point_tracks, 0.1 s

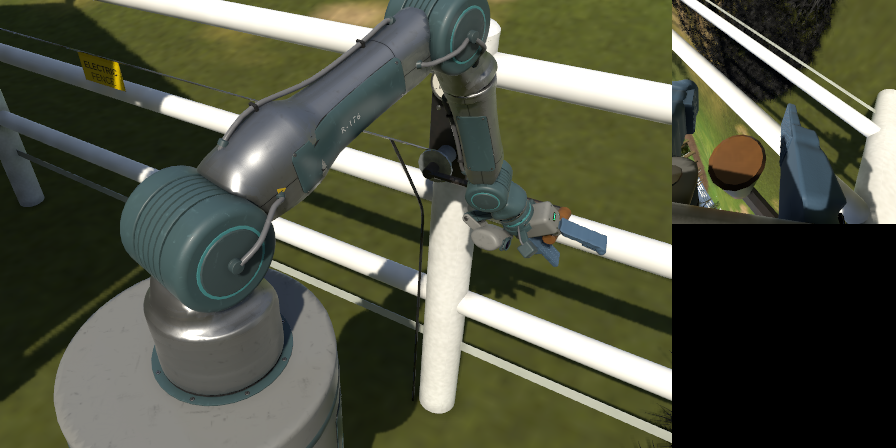R 437 65 1204, 67 54 51, -68 17 71, 90. Camera 1736, -4 -79 -61
0: (524.8, 222.7, 1.143)
1: (582.6, 251.8, 1.165)
2: (530.4, 259.1, 1.243)

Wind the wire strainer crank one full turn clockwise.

0: (512.7, 211.3, 1.124)
1: (571.8, 241.0, 1.146)
2: (519.6, 249.3, 1.225)
